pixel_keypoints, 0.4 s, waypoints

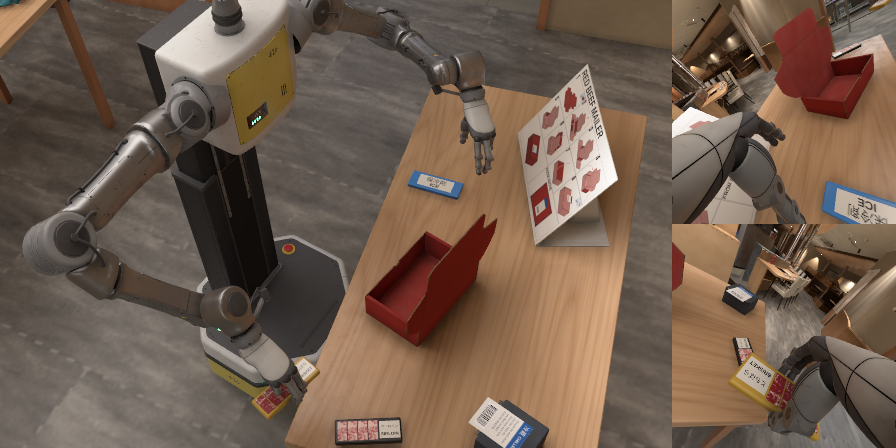R -106 341 1565, 13 65 75, 69 48 -54, 53, tips 13 16 134, 26 85 135, 7 85 135, -11 47 60. L 359 -184 1956, 0 67 74, -36 -69 63, 104, tips 9 10 133, 26 -112 135, 7 -112 136, -11 -43 72. Base. Camera 1592, -5 -62 -78

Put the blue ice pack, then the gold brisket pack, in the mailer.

R440693500442725497460749502t501515498i500493499m500494498r500499500 L641343501623374501644417501t500500500i500500501m500500500r500500500 B460526439
